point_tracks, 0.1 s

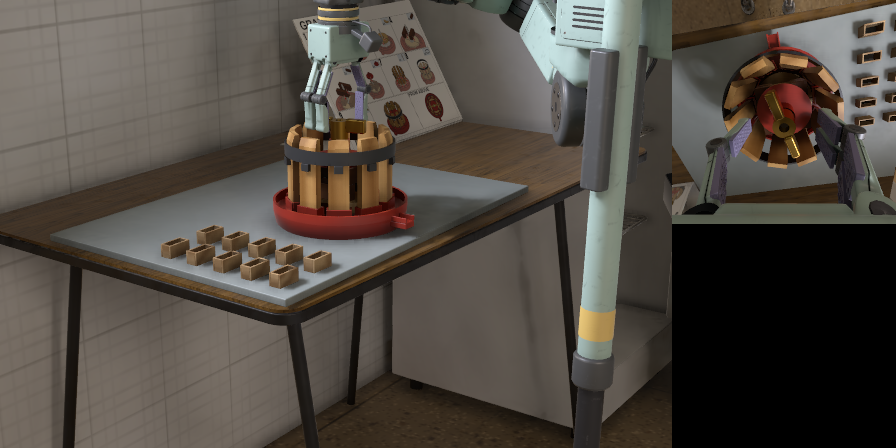R 5 -167 1758, 1 95 30, -74 21 -64, 82. Camera 554, -1 -95 -30
0: (337.6, 39.8, 1.721)
1: (361.7, 111.6, 1.790)
2: (314.1, 121.5, 1.725)

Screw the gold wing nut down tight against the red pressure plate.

0: (337.6, 39.8, 1.721)
1: (352.6, 113.5, 1.777)
2: (323.8, 119.5, 1.738)
